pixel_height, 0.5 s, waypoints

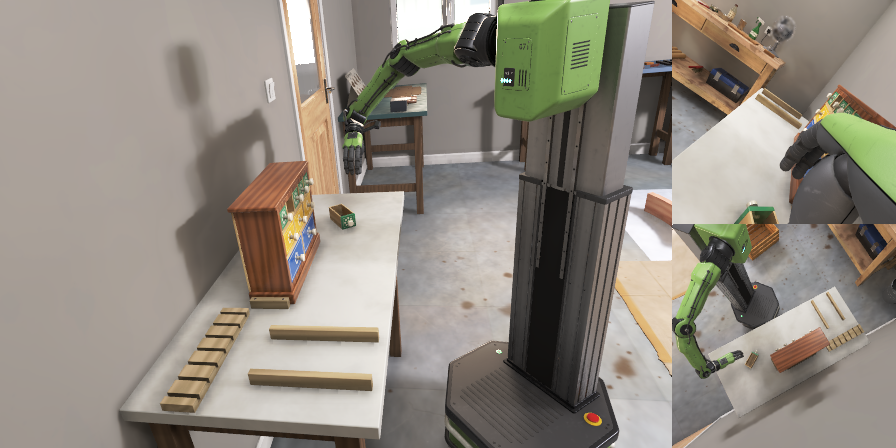R 19 496 1479, -5 95 -32, -17 -32 -93, 70, tips 16 5 124, 21 89 126, 4 89 125, -12 90 122. Base. Camera 663, -5 42 91, 99 11 0

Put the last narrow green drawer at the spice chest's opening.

R341203099528561505501t500500500i500500500m500500500r500500500 B500500500
